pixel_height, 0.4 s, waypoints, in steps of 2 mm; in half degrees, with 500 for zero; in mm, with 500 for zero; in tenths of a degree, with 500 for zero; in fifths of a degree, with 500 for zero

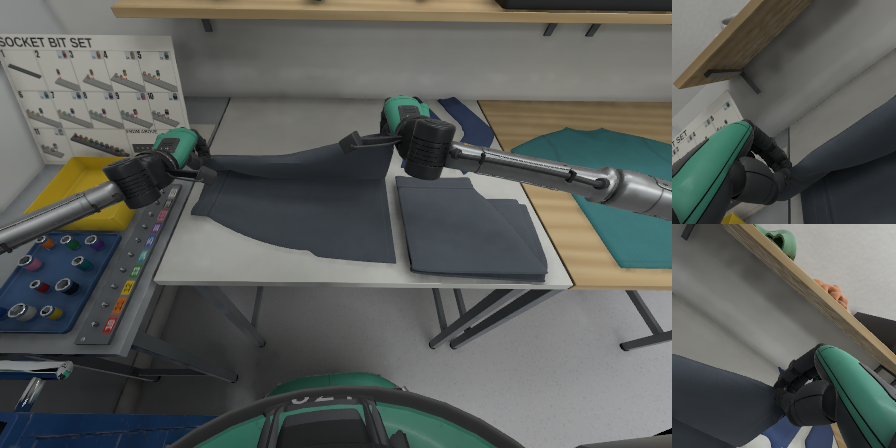R 108 349 472, 0 87 49, 0 -49 87, 0, tips 18 50 120, 22 60 126, 5 53 123, -12 51 122, -27 52 109. L -297 424 482, -1 87 50, 0 50 -87, 0, tips 12 -48 121, 17 -60 126, 3 -58 125, -13 -52 122, -27 -54 109. Base. Head -5 50. Camera 1326, 1 81 58, 100 -1 0

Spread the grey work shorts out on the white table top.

R386135488500500499500t502525485i498475489m500494497r500500500l500501500 L205158450499500500500t507473484i503523490m501510496r500500500l500498500
